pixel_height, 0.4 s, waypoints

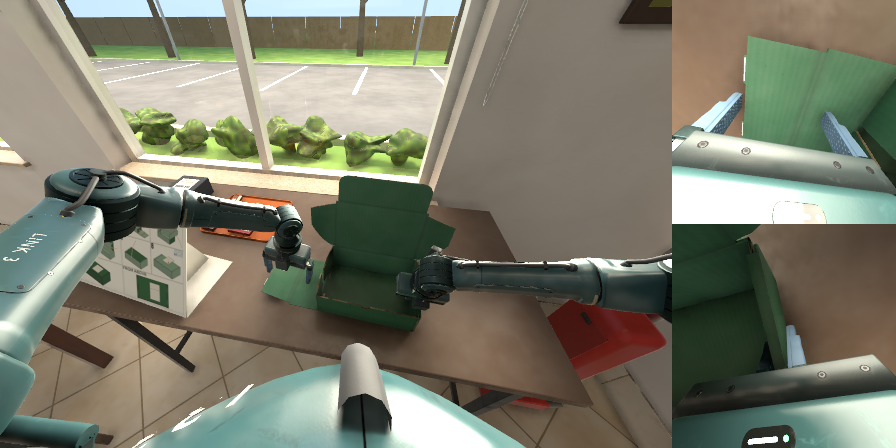R 207 552 321, 7 94 33, 97 1 -23, 9. L -138 547 394, -12 99 3, 96 12 -24, 110. Base. Head 5 42. Camera 570, 0 67 75, 100 0 0

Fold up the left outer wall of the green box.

R411300000502500499491 L285270027493499470500 B500500500
